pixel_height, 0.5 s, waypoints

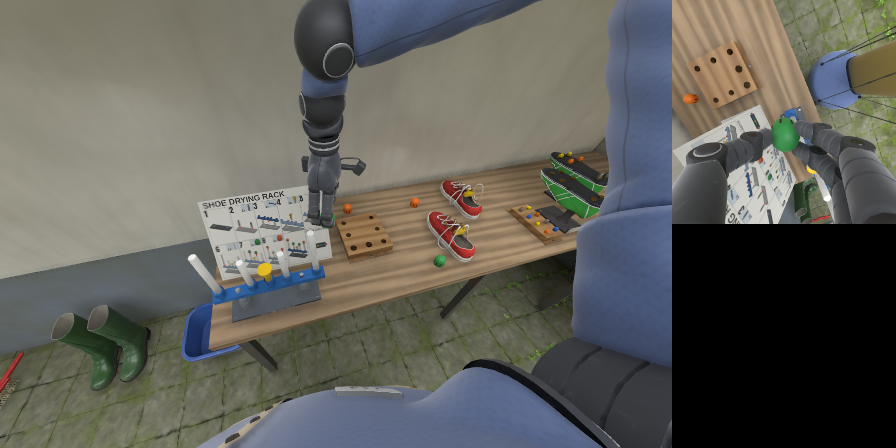R -24 407 409, 0 100 -1, -22 -1 -98, 23, tips 0 -24 175, 15 22 177, -15 21 178. Base. Head -10 47. Camera 763, 0 74 67, 100 0 0

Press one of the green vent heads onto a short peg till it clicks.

R277217377499488501485t500540478i500467484m500467483 B500500500
